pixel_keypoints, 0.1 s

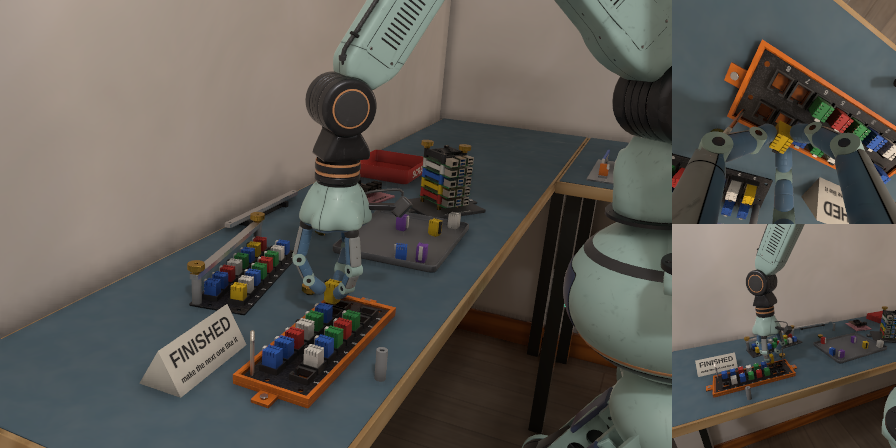R -5 84 972, -4 94 34, -43 29 -85, 17, tips 0 -17 146, 14 8 146, -15 8 146. Base. Camera 465, 5 -94 -34

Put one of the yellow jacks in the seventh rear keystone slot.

R500475504499592497492601511t500506497i489494495m510495495 B500500500
